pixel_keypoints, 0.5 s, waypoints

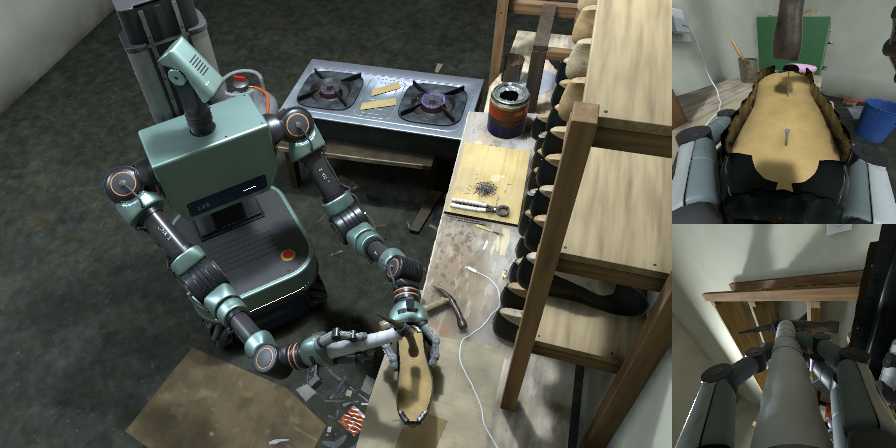R 60 244 1254, 85 -29 -44, 52 59 62, 18, tips 0 -17 145, 12 20 146, -12 18 147. L 170 311 1334, 1 83 -55, -100 6 7, 56, tips 0 36 145, 12 -40 146, -12 -34 146. Camera 1281, -10 -66 -75

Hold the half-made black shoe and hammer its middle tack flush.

R477684468515655459523663450t500520491i500480492m500480492 L571634501561708501588707502t500475493i500520497m500520497
